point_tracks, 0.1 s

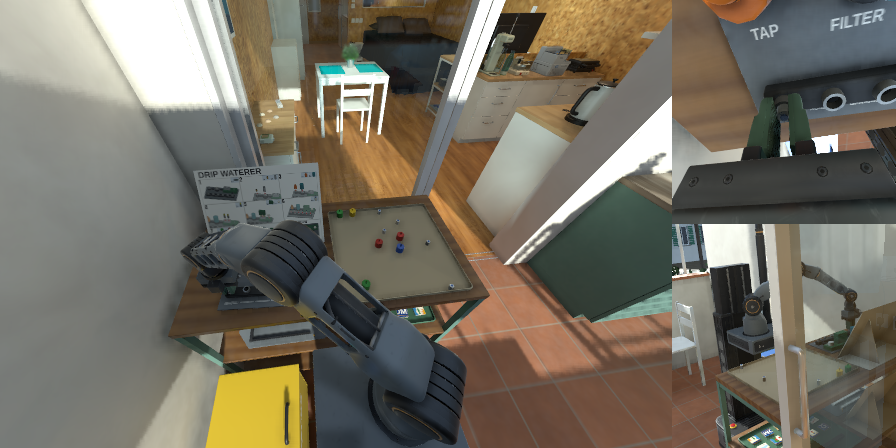R -331 195 693, -1 68 74, 100 -4 5, 13. Base. Head -7 47. Camera 693, 0 -68 -73
0: (212.9, 265.0, 0.605)
1: (222.8, 286.2, 0.692)
2: (233.5, 285.6, 0.694)
base: (0.000, 0.000, 0.000)
head: (-0.123, 0.819)

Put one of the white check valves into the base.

0: (213.0, 265.1, 0.605)
1: (220.7, 286.4, 0.692)
2: (235.7, 285.6, 0.694)
